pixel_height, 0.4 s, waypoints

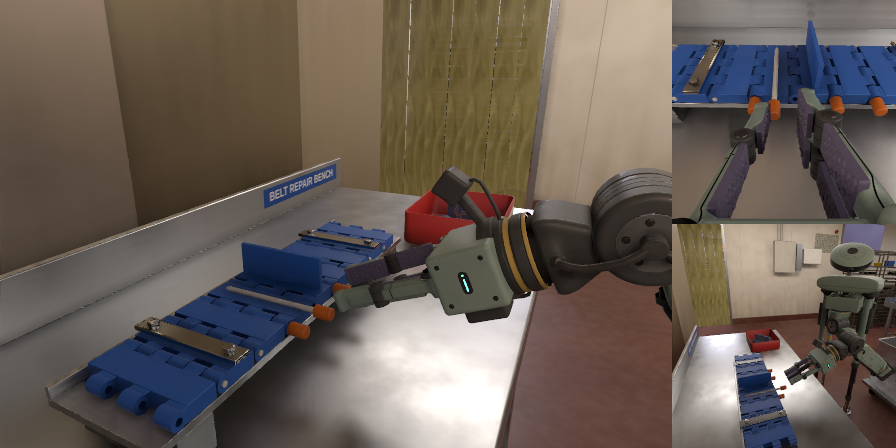R 23 209 412, -80 42 42, 46 0 89, 24. Base. Camera 302, 0 32 95, 100 1 0

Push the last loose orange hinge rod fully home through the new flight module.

R353309075501500503500 B500500500
